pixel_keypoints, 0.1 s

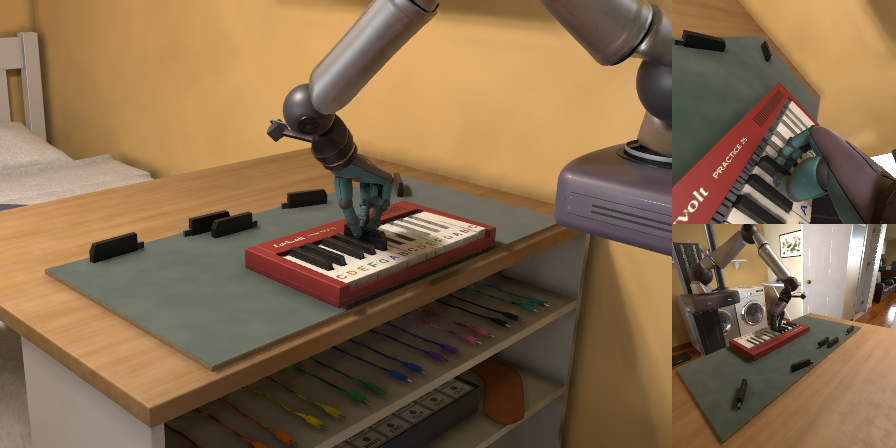R 41 5 1321, 8 96 26, 66 -24 71, 6, tips 14 36 124, 24 58 125, 6 57 125, -10 43 56, -22 42 51. Base. Camera 496, 3 -95 -32

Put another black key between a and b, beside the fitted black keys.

R523401497521511502528507499t501512496i499495498m500494497r500499500l500500500 B500500500
